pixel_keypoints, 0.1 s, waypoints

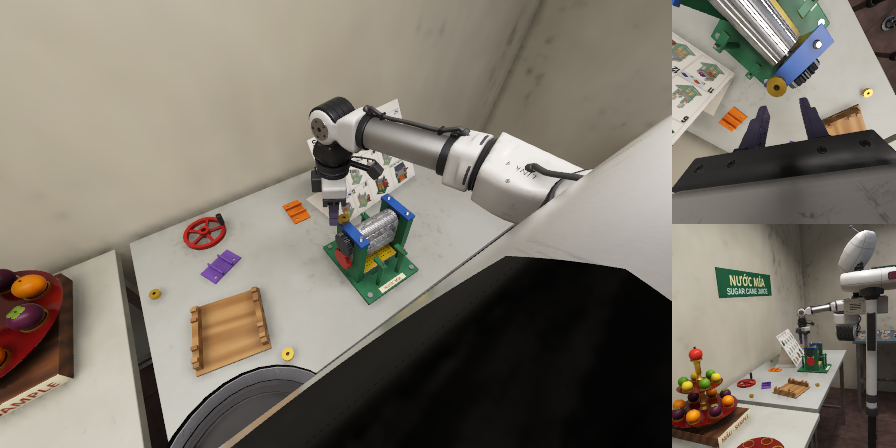R -6 -27 606, -1 66 75, 5 75 -66, 43. Base. Head -34 49. Camera 666, 0 -66 -75

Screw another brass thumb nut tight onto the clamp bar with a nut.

R478427503479475498483500507 B500501500
